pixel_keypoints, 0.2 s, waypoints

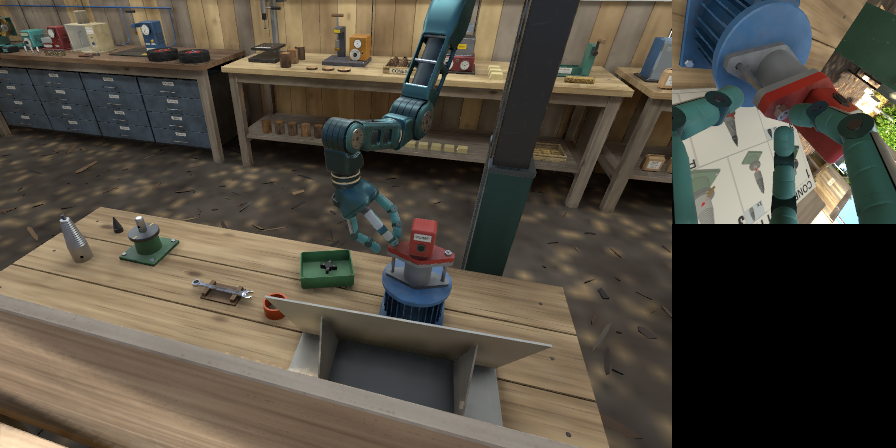R 119 30 805, 66 73 19, 66 -44 -61, 32, tips 0 -46 153, 12 7 152, -12 7 152. Base. Camera 692, -1 -83 -56

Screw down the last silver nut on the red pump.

R517474452546530487562510508t500501500i500500500m500500500 B500500500
